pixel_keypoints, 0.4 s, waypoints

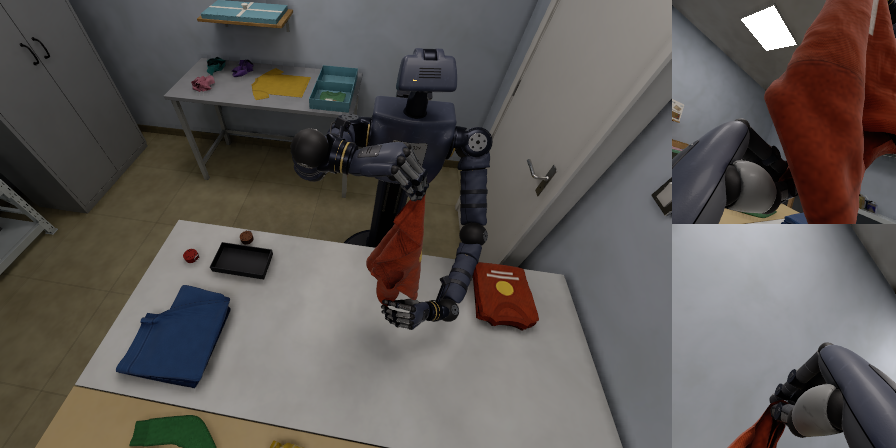R 159 -72 584, 73 60 32, 59 -33 -74, 0, tips 14 41 124, 21 51 126, 2 47 125, -13 47 121, -28 48 109. L 154 242 940, -97 -17 19, 21 -9 97, 0, tips 15 -38 125, 21 -51 126, 3 -48 125, -12 -47 122, -28 -49 109. Base. Camera 1908, 2 -63 -78

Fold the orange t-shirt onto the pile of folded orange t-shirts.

R530378511570446510577440510t506534482i498479490m503491494r500500500l500500500 L590629499549615499549619499t504464481i498521490m502509495r500500500l500500500
